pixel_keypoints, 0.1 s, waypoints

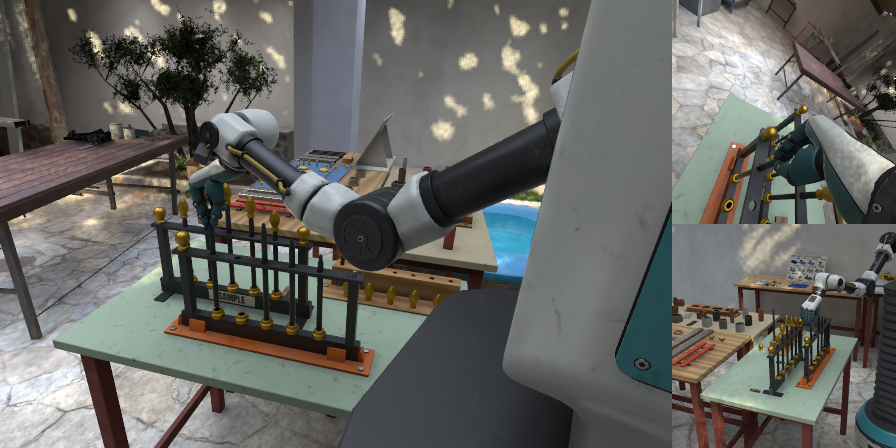R -260 -10 794, -8 90 42, -87 -27 42, 3, tips 15 37 124, 21 54 126, 4 55 125, -13 48 121, -28 50 109. Base. Camera 585, 4 -93 -38

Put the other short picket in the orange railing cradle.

R370410499377495503371492499t501511496i499491497m500496498r500500500l500500500 B500500500
